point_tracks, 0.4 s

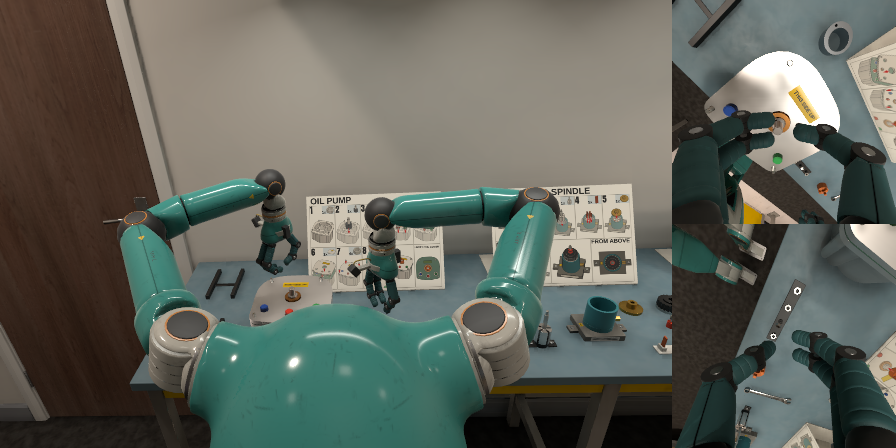R 110 186 1043, 6 88 46, -47 -38 80, 17, tips 0 -18 145, 12 17 146, -12 17 147. L -139 113 1150, 7 88 46, 65 -39 65, 18, tips 0 18 129, 12 -17 131, -12 -17 131. Base. Camera 828, -6 -89 -46
0: (381.2, 259.0, 0.987)
1: (386.3, 306.4, 1.028)
2: (377.6, 298.0, 1.058)
3: (0.000, -0.018, 0.145)
4: (0.012, 0.017, 0.146)
5: (-0.012, 0.017, 0.147)
10: (275.4, 226.0, 1.095)
11: (286.6, 263.4, 1.162)
12: (276.0, 270.0, 1.138)
13: (0.000, 0.018, 0.129)
14: (0.012, -0.017, 0.131)
15: (-0.012, -0.017, 0.131)
base: (0.000, 0.000, 0.000)

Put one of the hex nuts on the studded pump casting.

0: (357.6, 285.5, 1.022)
1: (363.5, 330.0, 1.064)
2: (355.7, 321.2, 1.093)
5: (-0.012, 0.017, 0.146)
10: (275.5, 225.9, 1.095)
11: (286.8, 263.3, 1.163)
12: (276.1, 269.9, 1.138)
